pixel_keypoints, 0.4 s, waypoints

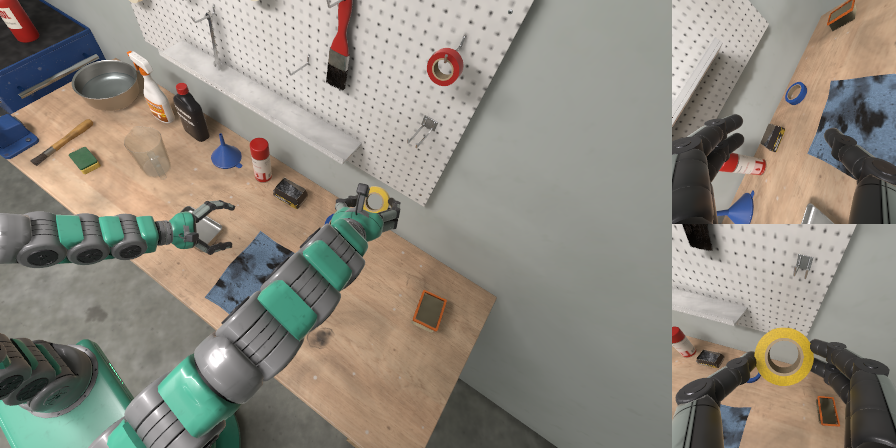R 77 -42 746, 36 -39 85, 93 25 -28, 53, tips 0 -36 145, 12 35 147, -12 33 146. L -293 6 970, 76 -10 64, -9 96 25, 89, tips 0 54 145, 12 -53 147, -12 -53 147. Camera 1105, 8 -51 -85

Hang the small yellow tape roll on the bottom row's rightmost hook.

R535427505551376469576394473t500513497i500488498m500489498 L345509500391532501391470499t500499500i500500500m500500500
